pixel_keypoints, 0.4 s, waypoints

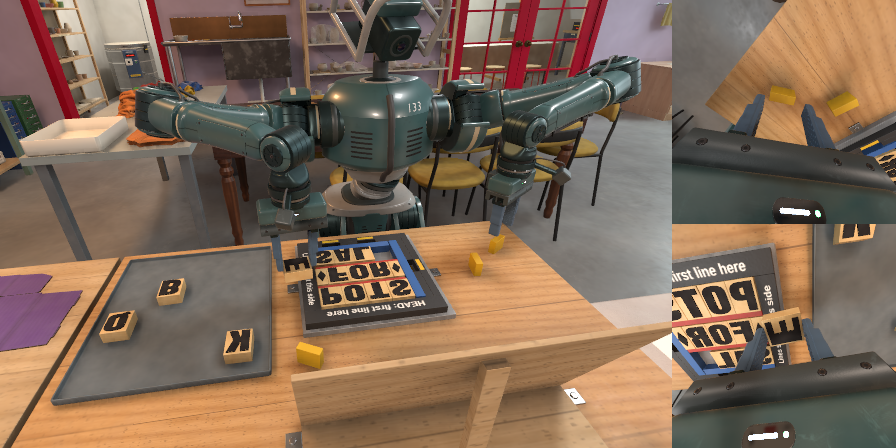R -71 66 672, 2 86 50, -97 14 -20, 49. L 360 1 809, 2 87 50, -74 35 -57, 52. Base. Camera 482, -2 -87 -50

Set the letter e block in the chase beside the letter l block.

R499445563510519576490542539 L675423500 B500500500
